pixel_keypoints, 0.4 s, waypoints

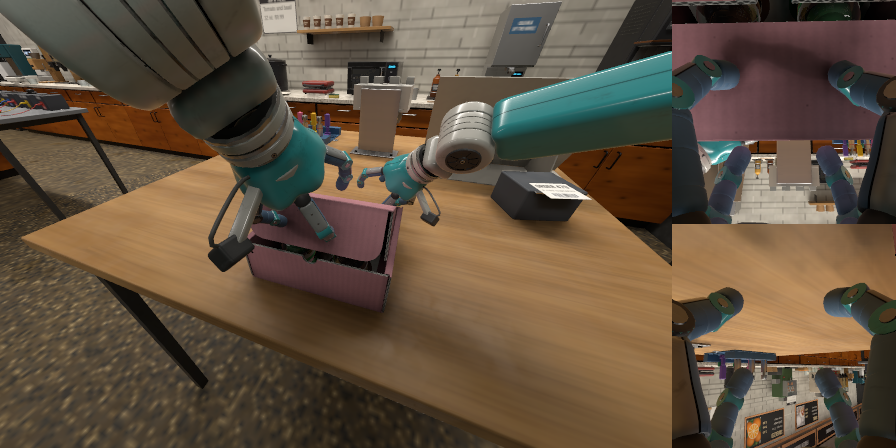R 93 -67 493, -38 22 90, -86 -45 -25, 70, tips 0 -42 123, 41 0 123, 0 42 124, -42 0 123. L -32 -28 285, 20 30 93, -85 52 2, 75, tips 0 44 123, 44 0 123, 0 -44 123, -43 0 123. Base. Head 5 36. Camera 1151, 0 -81 -58

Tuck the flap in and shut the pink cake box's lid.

R579418500556467498525439501t500499500i501500501r500500500 L434384564448494540506441540t500500500i499500500m500500500r500500500 B501500500
